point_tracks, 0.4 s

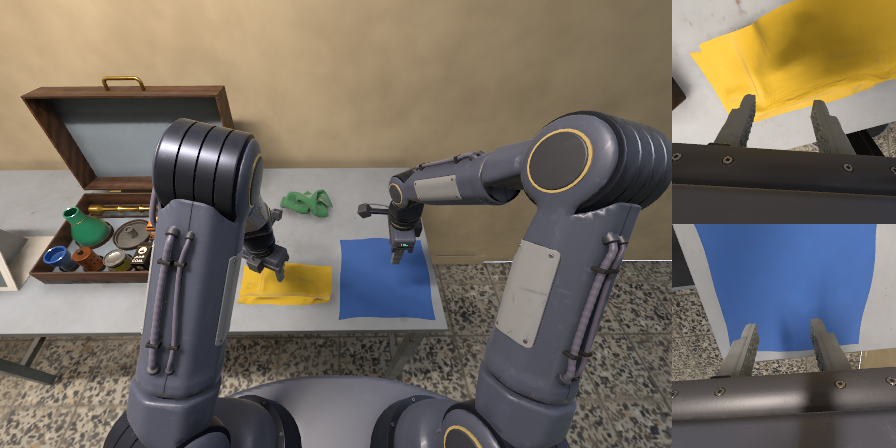R 148 66 767, 0 61 79, 2 -79 61, 50. L -175 128 802, -1 61 79, 91 33 -24, 53. Base. Head 0 52. Camera 800, 0 -62 -79
0: (401.5, 219.4, 0.673)
1: (394.7, 260.9, 0.746)
2: (392.0, 237.7, 0.789)
10: (260.6, 246.5, 0.707)
11: (281.1, 276.6, 0.793)
12: (257.3, 266.4, 0.811)
base: (0.000, 0.000, 0.000)
head: (0.000, 0.901)

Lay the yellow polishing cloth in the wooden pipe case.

0: (420.3, 220.9, 0.686)
1: (412.1, 261.7, 0.759)
2: (408.3, 238.9, 0.802)
10: (270.8, 247.6, 0.729)
11: (291.4, 273.9, 0.820)
12: (264.8, 270.3, 0.826)
